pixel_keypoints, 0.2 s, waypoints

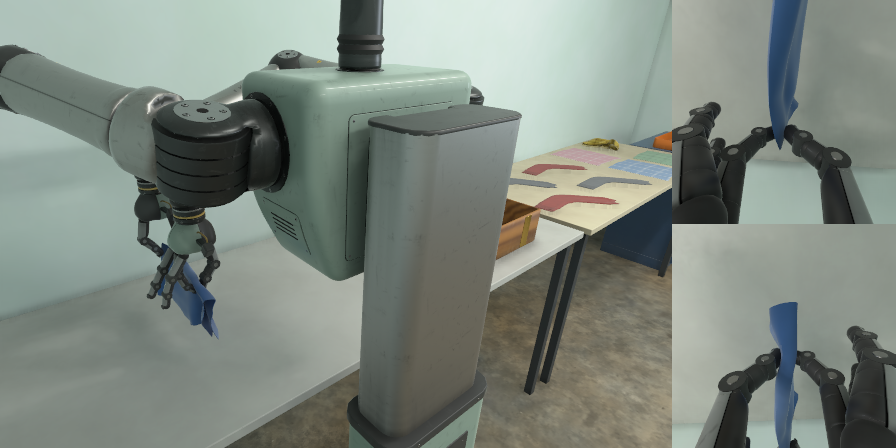R -286 125 933, -2 91 40, -76 25 -60, 0, tips 0 -8 146, 23 77 145, 0 8 147, -23 87 141. L -413 60 1072, 0 91 40, -76 26 -59, 0, tips 0 8 145, 23 -77 145, 0 -9 146, -23 -78 145. Base. Camera 684, 2 -91 -41

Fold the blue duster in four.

R358516506t500527483i500501500m500461474r500500500 L321471505324542505332538505t500475486i500500500m500537476r500500500 B500500500
